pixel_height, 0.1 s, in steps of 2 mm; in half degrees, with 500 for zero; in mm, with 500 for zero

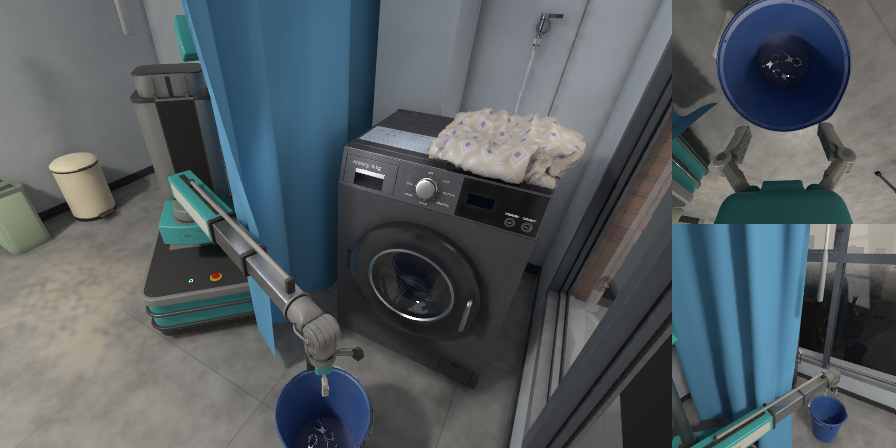R -29 883 535, 0 100 -1, 17 -1 -99, 70. Camera 1292, 0 57 82, 100 -1 0

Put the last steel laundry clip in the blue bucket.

R322378206
